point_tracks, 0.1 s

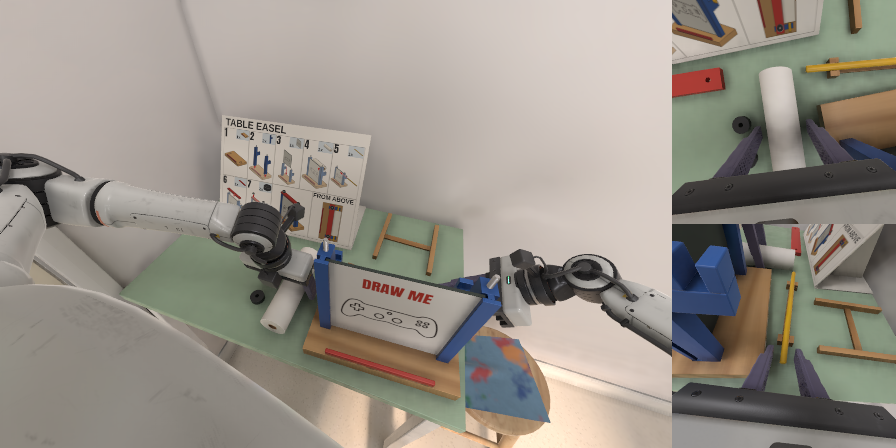R 232 167 576, -65 32 69, 38 -65 66, 38. L -98 148 593, 7 55 83, 94 23 -24, 82. Base. Camera 544, 0 -71 -70
0: (495.1, 289.6, 0.493)
1: (436.1, 308.1, 0.557)
2: (439.1, 286.3, 0.595)
10: (280.1, 265.1, 0.493)
11: (313.2, 293.0, 0.581)
12: (273.7, 280.3, 0.605)
base: (0.000, 0.000, 0.000)

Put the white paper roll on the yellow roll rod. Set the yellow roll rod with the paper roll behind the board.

0: (495.0, 289.7, 0.493)
1: (437.0, 300.7, 0.569)
2: (438.1, 293.1, 0.583)
10: (280.1, 265.1, 0.493)
11: (306.3, 290.8, 0.585)
12: (280.0, 282.4, 0.600)
